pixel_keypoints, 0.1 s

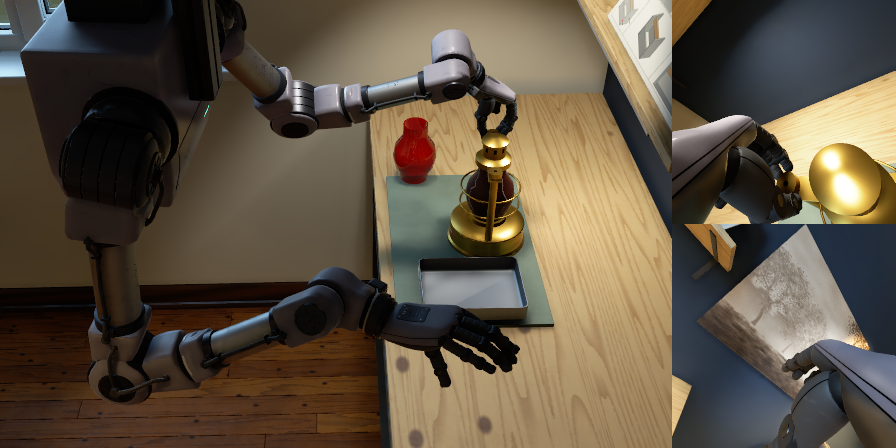R 194 197 1241, 63 75 18, 68 -43 -59, 96, tips 15 -12 123, 26 105 124, 5 106 125, -16 106 122, -40 102 103. L 324 -189 1836, 2 79 62, -91 27 -31, 25, tips 15 -26 125, 22 -66 125, 5 -66 125, -12 -41 58, -27 -39 53. Base. Camera 1230, -2 -78 -62

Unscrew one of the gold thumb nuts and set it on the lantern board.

R585614500 L660284500642360505668362495t499502500i500498500m500497500r500499500l500500500 B500500500
